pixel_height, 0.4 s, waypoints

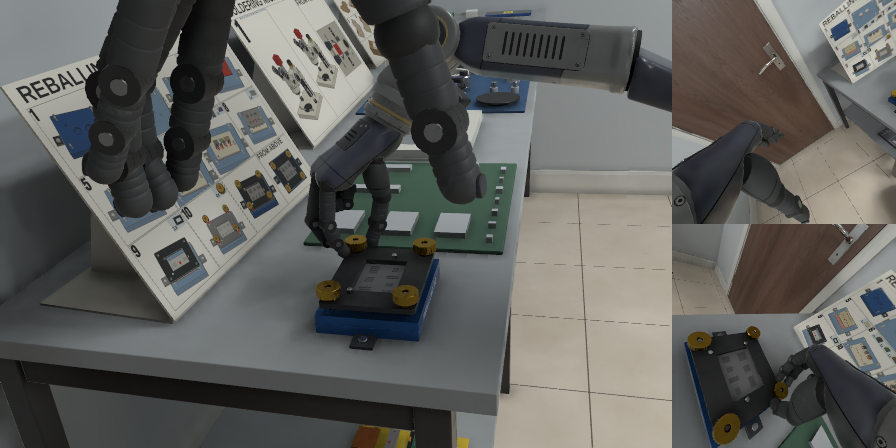R -11 341 708, -1 100 0, -95 0 -31, 22, tips 15 27 125, 24 64 125, 6 64 125, -9 40 65, -22 39 60. L -20 88 248, 0 100 0, 96 0 -29, 96, tips 15 12 123, 21 -106 124, 4 -106 125, -13 -107 122, -28 -104 102. Base. Camera 390, -4 41 91, 100 9 0

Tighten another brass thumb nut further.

R352239049500510499494t500500500i500493500m500493500r500500499l501500500 L304170302 B500500500
